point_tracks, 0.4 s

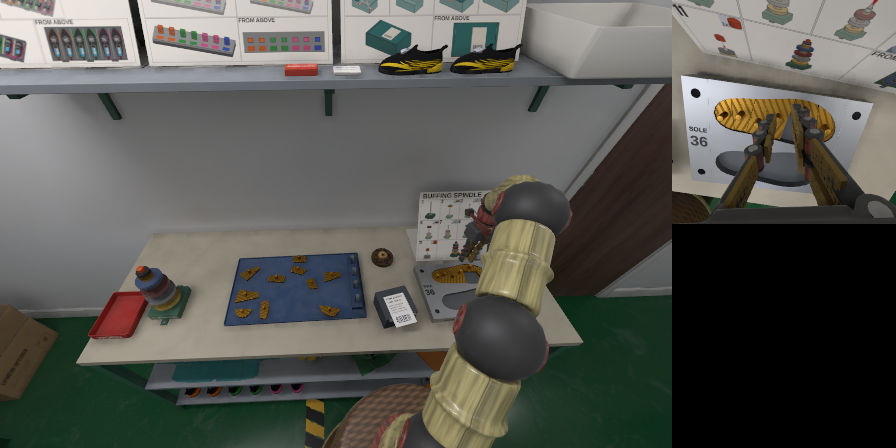R 509 127 1047, 0 70 72, 96 -20 20, 21. Base. Camera 951, 0 -70 -72
0: (476.6, 235.0, 0.961)
1: (460.4, 256.5, 1.043)
2: (469.4, 254.2, 1.051)
base: (0.000, 0.000, 0.000)

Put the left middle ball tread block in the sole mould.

0: (452.5, 234.9, 0.955)
1: (438.2, 256.9, 1.036)
2: (447.1, 254.1, 1.046)
